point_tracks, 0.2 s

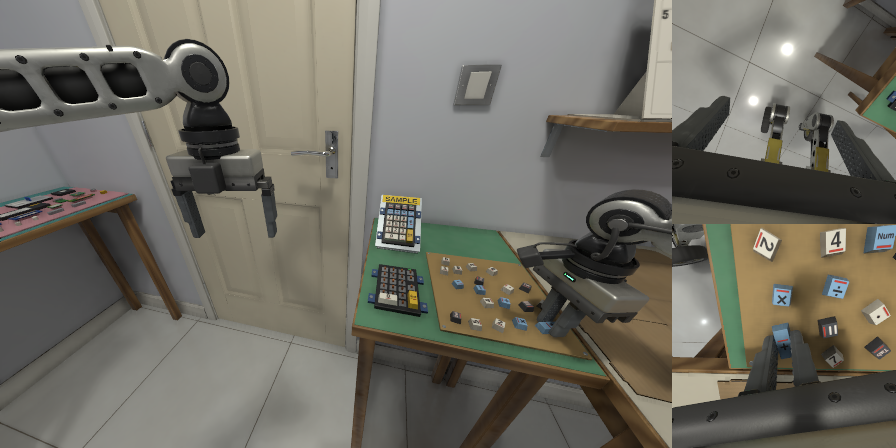R 376 173 389, 0 88 48, -2 -48 88, 15. L -165 8 365, 0 88 48, 100 0 0, 110. Base. Camera 355, 0 -88 -48
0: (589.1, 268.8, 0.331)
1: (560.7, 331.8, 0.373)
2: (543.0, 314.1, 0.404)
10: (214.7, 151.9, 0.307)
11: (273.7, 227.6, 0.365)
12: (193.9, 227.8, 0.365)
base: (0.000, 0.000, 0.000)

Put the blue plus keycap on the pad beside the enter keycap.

0: (591.4, 265.7, 0.328)
1: (558.3, 325.4, 0.377)
2: (548.2, 315.4, 0.395)
